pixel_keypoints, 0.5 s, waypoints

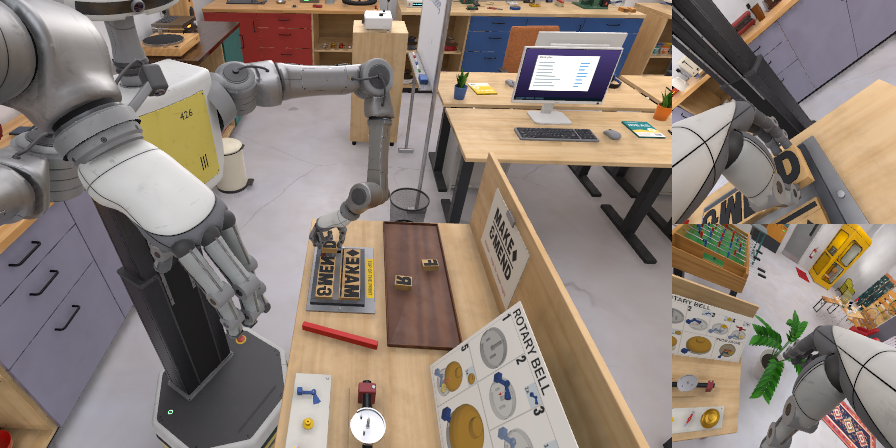R -128 57 397, 0 78 63, 84 34 -42, 104, tips 9 -10 133, 25 112 135, 7 113 135, -11 113 131. L -22 63 1295, 0 78 63, 100 4 -4, 46, tips 13 -18 134, 26 -80 136, 7 -80 135, -11 -47 60. Base. Camera 1776, 0 -78 -62

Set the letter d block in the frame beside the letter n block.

R344431501332548501419622501 L491491501499534501484534500t500484498i499508499m499508498r500501500 B500500500
